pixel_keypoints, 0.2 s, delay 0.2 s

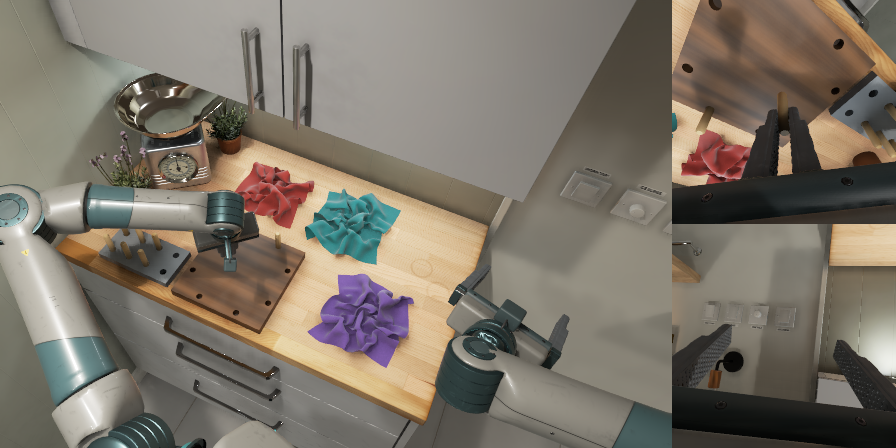R 298 118 804, 53 -23 81, -77 -54 35, 128. L -253 60 1166, -18 31 93, -93 25 -27, 13. Base. Camera 1092, 6 -61 -79

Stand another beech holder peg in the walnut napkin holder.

R664652500725650500643569500 L443517508435540509444536506 B500500500
